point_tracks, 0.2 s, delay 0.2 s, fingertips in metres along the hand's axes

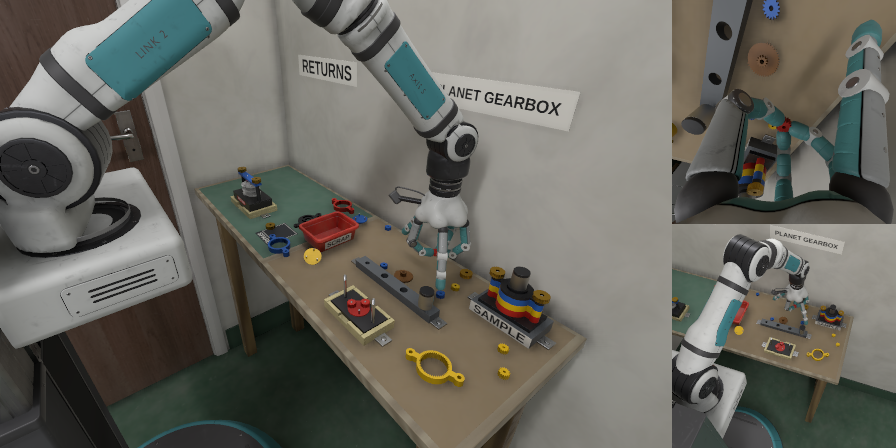R 213 66 776, 2 86 50, 99 -10 13, 11, tips 0 -13 132, 100 -33 140, 8 11 132, -8 11 132, -98 -32 140. Base. Camera 511, -2 -86 -50
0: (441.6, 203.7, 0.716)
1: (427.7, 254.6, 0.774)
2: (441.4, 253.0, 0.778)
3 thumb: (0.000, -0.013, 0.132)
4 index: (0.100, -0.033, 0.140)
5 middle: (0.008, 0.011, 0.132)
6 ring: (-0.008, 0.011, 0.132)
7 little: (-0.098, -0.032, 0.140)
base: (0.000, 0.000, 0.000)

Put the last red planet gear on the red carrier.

0: (429.3, 194.4, 0.677)
1: (418.1, 246.8, 0.741)
2: (427.9, 248.9, 0.733)
3 thumb: (0.000, -0.006, 0.127)
4 index: (0.099, -0.033, 0.140)
5 middle: (0.004, 0.006, 0.128)
6 ring: (-0.005, 0.006, 0.128)
7 little: (-0.091, -0.030, 0.144)
